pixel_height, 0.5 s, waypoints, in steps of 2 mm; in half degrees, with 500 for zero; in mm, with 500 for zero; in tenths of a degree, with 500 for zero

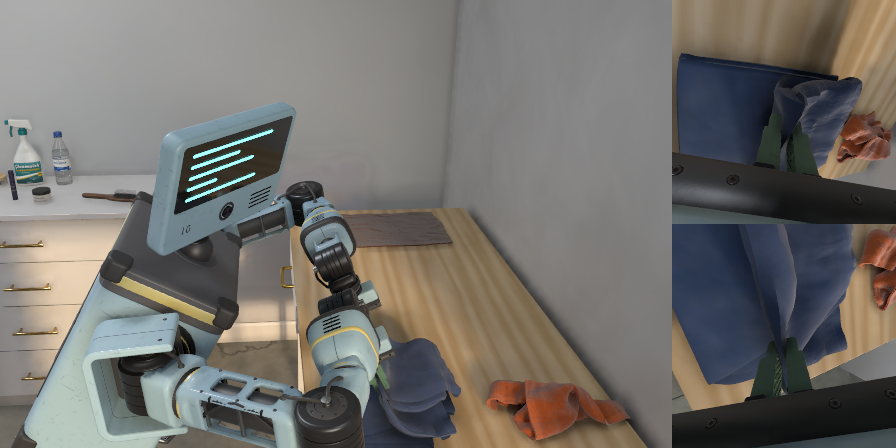R 102 813 1121, 40 90 18, 90 -42 10, 8. L 89 816 1304, 41 91 4, 91 -41 10, 8. Base. Camera 1772, 1 38 92, 100 -1 0

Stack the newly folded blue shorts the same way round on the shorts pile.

R363397462501500496497 L354348461500499497497 B500500500
